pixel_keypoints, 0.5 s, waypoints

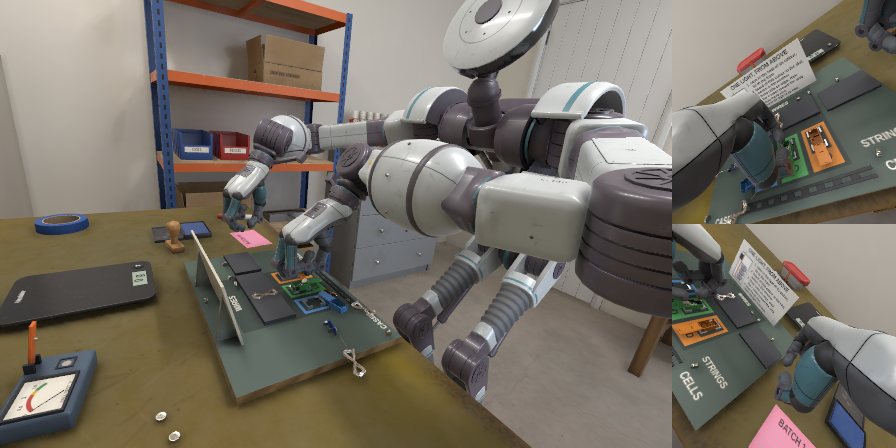R -228 14 815, -9 95 31, -54 21 -81, 3, tips 24 41 133, 27 75 136, 9 54 93. L -69 109 664, -9 95 31, 78 -13 61, 1, tips 24 -42 133, 27 -74 135, 8 -54 92. Base. Camera 357, 9 -95 -31

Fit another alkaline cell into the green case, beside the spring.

R409436500411506496406508504t500500500i500500500m499500500 L472495505474575507462580502t500500500i500500500m500499501
